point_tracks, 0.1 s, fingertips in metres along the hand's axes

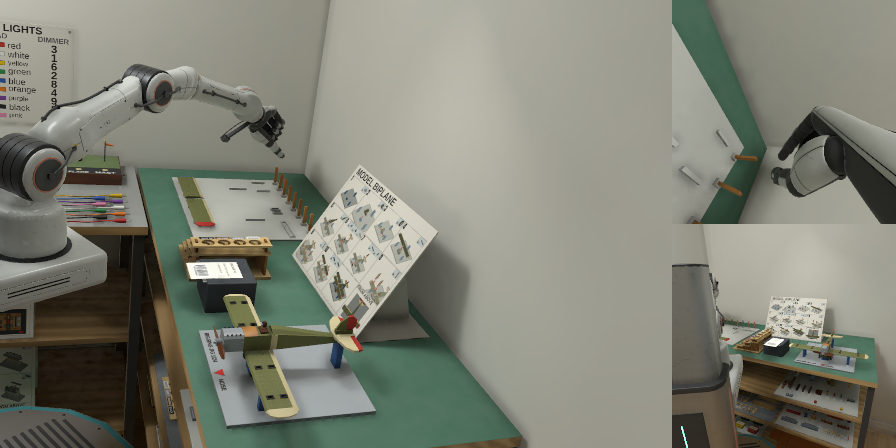R -190 -241 2261, 52 63 58, -32 -48 81, 5, tips 22 48 177, 22 85 178, 9 62 105, -14 57 94, -31 55 84. Base. Camera 793, 16 -91 -38
0: (255.4, 123.6, 2.192)
1: (278.0, 151.0, 2.251)
2: (276.1, 148.0, 2.272)
3 thumb: (0.022, 0.048, 0.177)
4 index: (0.022, 0.085, 0.178)
5 middle: (0.009, 0.062, 0.105)
6 ring: (-0.014, 0.057, 0.094)
7 little: (-0.031, 0.055, 0.084)
base: (0.000, 0.000, 0.000)

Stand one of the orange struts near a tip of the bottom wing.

0: (254.7, 131.4, 2.206)
1: (277.3, 158.1, 2.266)
2: (275.3, 155.0, 2.287)
4 index: (0.023, 0.085, 0.178)
7 little: (-0.030, 0.056, 0.084)
base: (0.000, 0.000, 0.001)
